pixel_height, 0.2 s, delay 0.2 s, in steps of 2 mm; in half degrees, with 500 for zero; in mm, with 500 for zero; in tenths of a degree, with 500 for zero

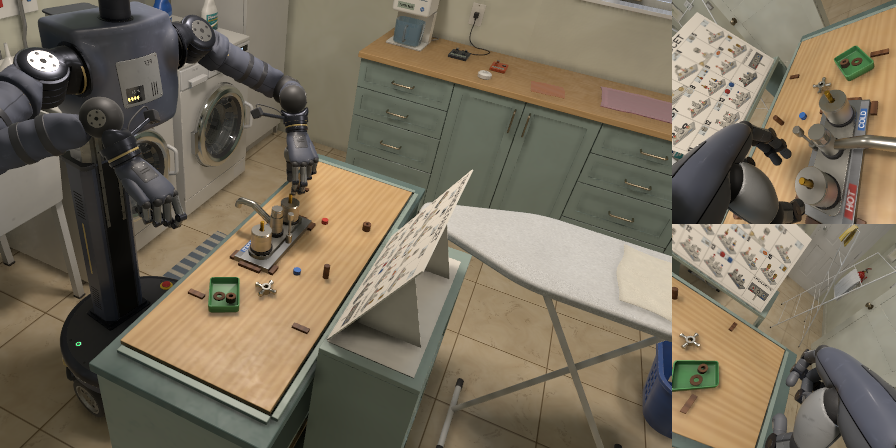R -262 651 848, 0 100 0, 88 0 -48, 21, tips 16 22 107, 17 71 108, 6 44 74, -10 40 66, -22 38 59. L -19 767 1232, 0 100 -1, -36 0 93, 49, tips 15 -15 124, 24 -78 125, 6 -78 125, -10 -40 66, -21 -39 60. Base. Camera 1774, 7 58 81, 99 -12 0

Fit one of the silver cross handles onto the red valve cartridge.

R159223562500500500499i500500500m500500500r500500500l501500499 L298173513500500500500t500500500i500500500m500500500r500500500l501500499 B500500500
